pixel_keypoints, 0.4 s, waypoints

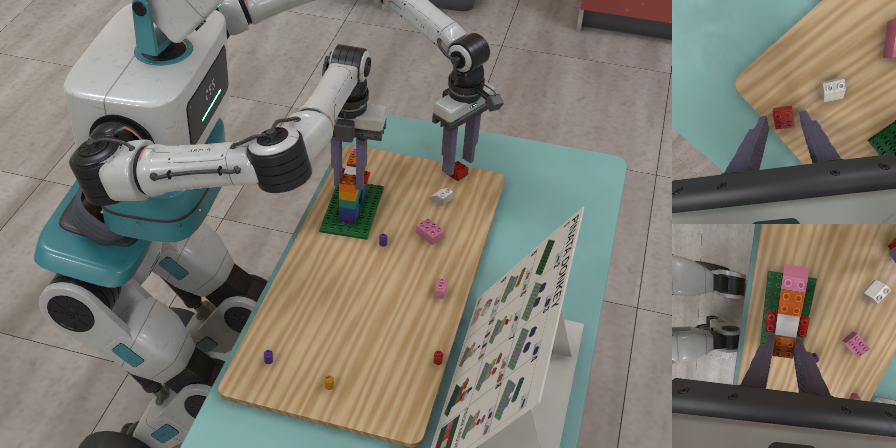R 25 -84 1965, 1 75 66, 97 15 -17, 30. L 250 -128 2116, 0 75 66, -74 45 -50, 49. Base. Camera 1348, 0 -75 -66

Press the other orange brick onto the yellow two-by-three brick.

R512357500502430500522435500 L624343505608425505632404505 B500500500
